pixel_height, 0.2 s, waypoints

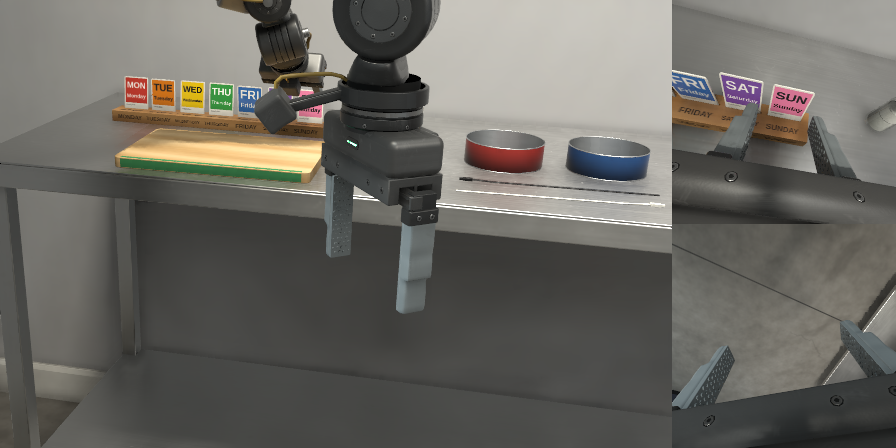R 41 267 635, 0 100 0, -45 0 89, 110. L -52 307 1576, 15 56 82, 98 1 -18, 53. Base. Camera 400, 1 34 94, 100 -4 0

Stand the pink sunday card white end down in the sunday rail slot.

R371266134500500500500 L285075125491500502538 B500500500
